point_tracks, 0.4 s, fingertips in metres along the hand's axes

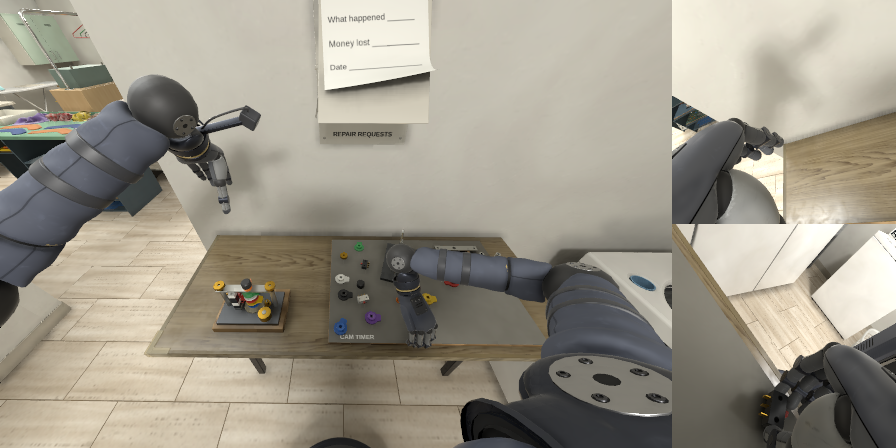R 219 292 613, 0 76 65, 41 59 -70, 26, tips 15 27 124, 21 71 125, 4 65 124, -12 63 122, -27 66 109. L -243 -68 495, 0 76 65, 35 61 -71, 96, tips 15 12 123, 21 -106 124, 4 -106 125, -13 -107 122, -28 -104 102. Base. Camera 1511, 0 -76 -65
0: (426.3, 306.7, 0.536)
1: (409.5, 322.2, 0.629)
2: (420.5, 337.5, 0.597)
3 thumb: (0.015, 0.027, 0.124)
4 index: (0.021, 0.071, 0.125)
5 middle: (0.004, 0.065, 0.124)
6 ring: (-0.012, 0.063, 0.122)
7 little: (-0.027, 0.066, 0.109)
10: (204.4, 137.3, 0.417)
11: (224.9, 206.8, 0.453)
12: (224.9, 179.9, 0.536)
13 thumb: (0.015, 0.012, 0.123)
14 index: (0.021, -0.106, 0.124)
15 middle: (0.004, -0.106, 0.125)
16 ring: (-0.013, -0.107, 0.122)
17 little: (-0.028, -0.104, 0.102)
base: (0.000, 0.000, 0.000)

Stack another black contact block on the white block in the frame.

0: (427.9, 283.4, 0.523)
1: (413.7, 304.2, 0.613)
2: (418.2, 315.6, 0.589)
3 thumb: (0.016, 0.029, 0.124)
4 index: (0.021, 0.066, 0.125)
5 middle: (0.004, 0.066, 0.124)
6 ring: (-0.012, 0.064, 0.122)
